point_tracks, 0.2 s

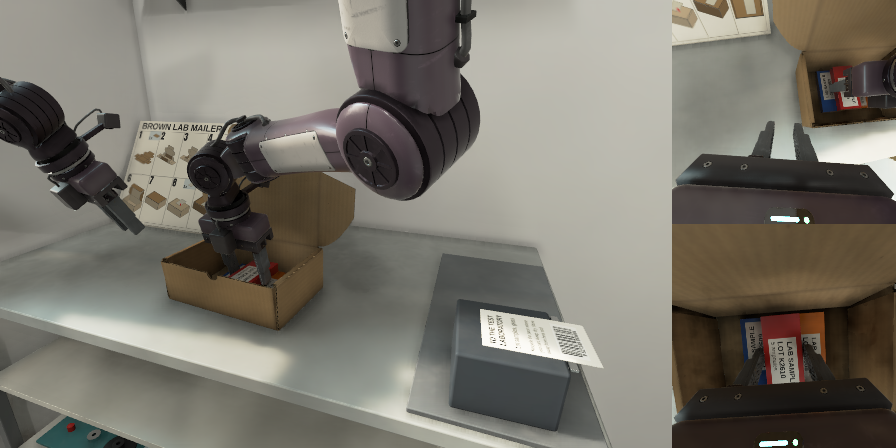R -156 88 673, 11 83 55, 91 13 -39, 57. L -347 0 629, 29 68 67, 82 19 -54, 26. Base. Camera 1123, 0 -94 -33
0: (231.0, 215.8, 0.607)
1: (231.5, 268.0, 0.688)
2: (266.4, 275.8, 0.658)
10: (74.6, 166.9, 0.548)
11: (135.8, 225.5, 0.616)
12: (121.4, 220.4, 0.641)
base: (0.000, 0.000, 0.000)

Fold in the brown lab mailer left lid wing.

0: (230.9, 214.4, 0.607)
1: (229.4, 266.5, 0.689)
2: (268.5, 275.2, 0.655)
10: (74.9, 166.9, 0.549)
11: (136.0, 225.5, 0.616)
12: (121.7, 220.3, 0.642)
